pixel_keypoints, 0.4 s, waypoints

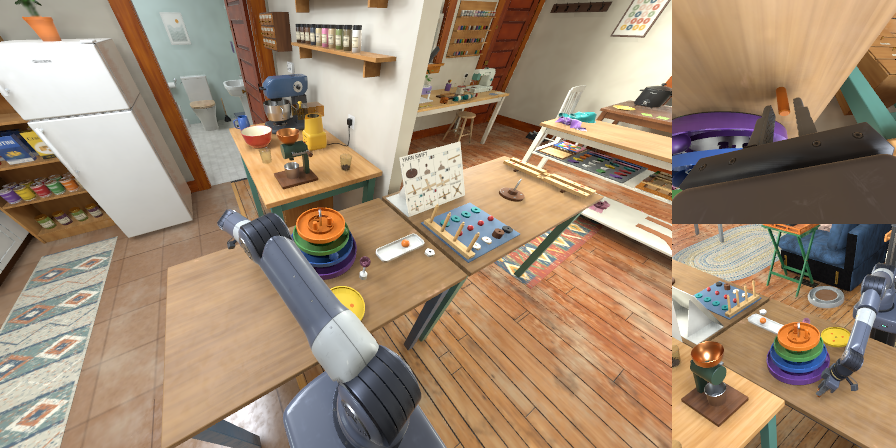R -286 82 963, 34 40 85, -74 -44 50, 29. Base. Head -30 42. Camera 749, 0 -74 -67

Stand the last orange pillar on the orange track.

R416513509437533508431525508 B500500500
